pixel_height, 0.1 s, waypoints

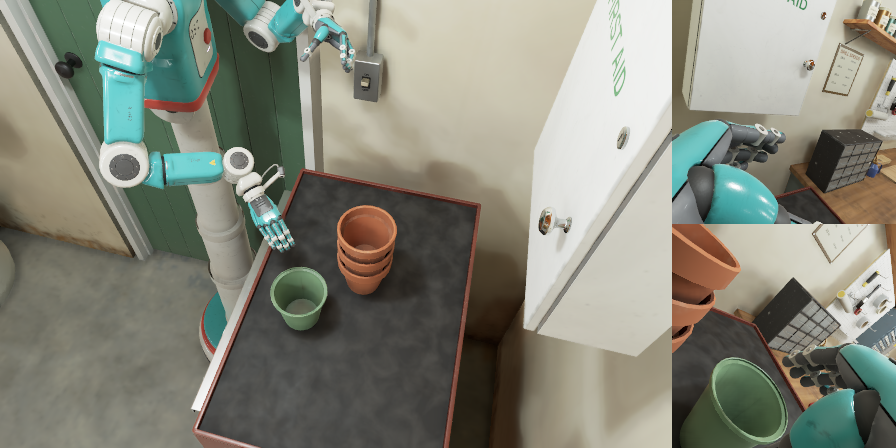R -105 848 605, 36 89 -26, 37 -40 -84, 63, tips 10 -8 81, 14 69 82, 2 69 83, -9 70 80, -19 68 68. L -22 558 768, -33 28 -90, -91 14 38, 63, tips 10 8 81, 14 -69 82, 3 -70 83, -8 -70 80, -19 -69 68. Camera 1015, 0 80 60, 100 0 0

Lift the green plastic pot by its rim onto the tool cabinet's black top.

R282232171t500500500i500500500m500500500r500500500l500500500 L324059457500500500500
